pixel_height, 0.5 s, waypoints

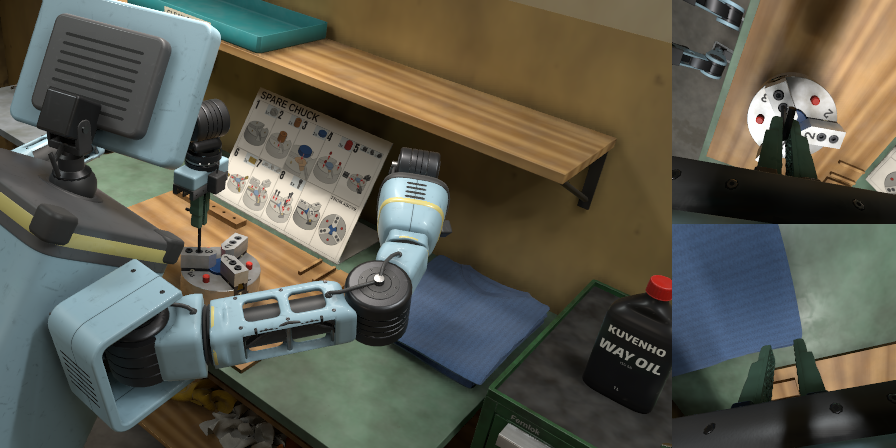R 203 732 1118, 0 100 -1, -65 0 -76, 22. L -186 713 1194, -3 100 1, 45 1 89, 6. Base. Camera 893, 6 50 86, 99 -11 0

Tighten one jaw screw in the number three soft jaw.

R398267162501500500500 L198214191500469499494 B500500500
